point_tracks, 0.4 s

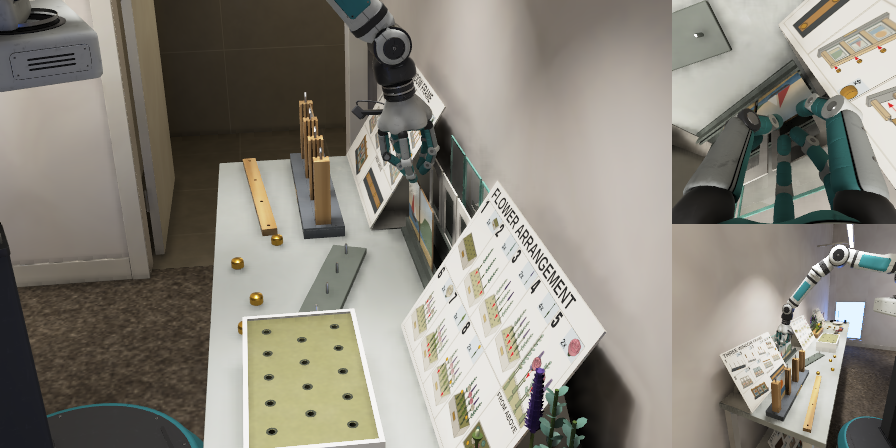R 154 -111 1572, 23 86 46, 97 -25 -1, 16, tips 0 -16 146, 35 -11 147, 9 13 147, -10 13 147, -35 -11 147. Base. Camera 784, -2 -89 -45
0: (402.0, 109.4, 1.517)
1: (404.8, 168.4, 1.572)
2: (422.5, 163.7, 1.572)
3: (0.000, -0.016, 0.146)
4: (0.035, -0.011, 0.147)
5: (0.009, 0.013, 0.147)
6: (-0.010, 0.013, 0.147)
7: (-0.035, -0.011, 0.147)
base: (0.000, 0.000, 0.000)

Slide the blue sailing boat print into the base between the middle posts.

0: (401.3, 119.1, 1.525)
1: (404.1, 177.5, 1.581)
2: (421.8, 172.8, 1.581)
3: (0.000, -0.015, 0.146)
5: (0.009, 0.012, 0.147)
6: (-0.009, 0.013, 0.147)
